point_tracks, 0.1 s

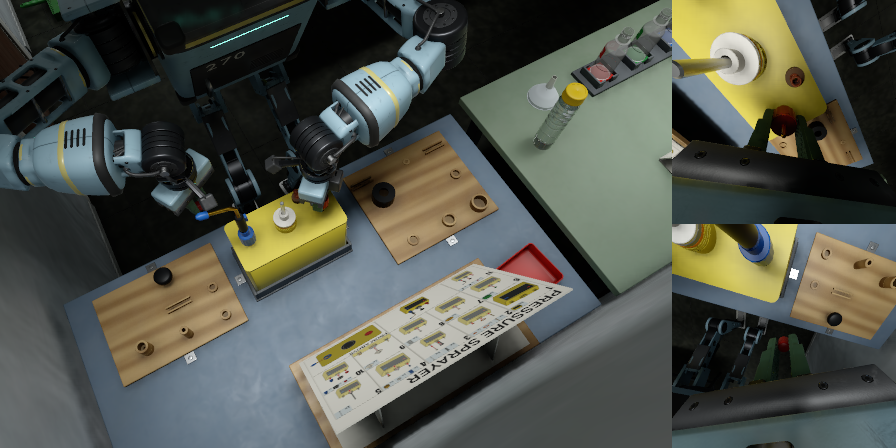R -278 -39 1001, 1 39 92, -52 79 -33, 15. L -32 -53 1039, 0 40 92, 27 -88 39, 31. Base. Camera 1141, 0 -40 -92
0: (178.8, 174.9, 0.890)
1: (202.1, 196.8, 1.006)
2: (191.5, 210.2, 0.995)
10: (317.4, 168.4, 0.929)
11: (322.9, 187.0, 1.049)
12: (316.0, 208.0, 1.029)
base: (0.000, 0.000, 0.000)

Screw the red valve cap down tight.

0: (178.8, 175.1, 0.891)
1: (201.0, 198.2, 1.006)
2: (192.6, 209.0, 0.997)
10: (317.3, 168.4, 0.929)
11: (326.8, 190.6, 1.045)
12: (312.2, 203.8, 1.033)
